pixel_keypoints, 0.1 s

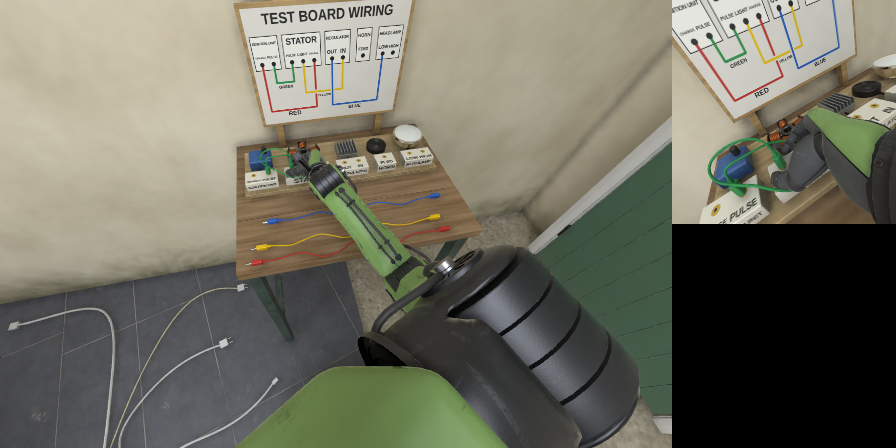R -122 -168 798, -74 5 68, 46 -71 54, 19, tips 15 23 125, 15 71 126, 6 43 74, -10 40 66. Base. Camera 613, 0 -58 -81

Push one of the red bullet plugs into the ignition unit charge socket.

R489396468456417470464402476t500500500i500501500m500500500r500500500
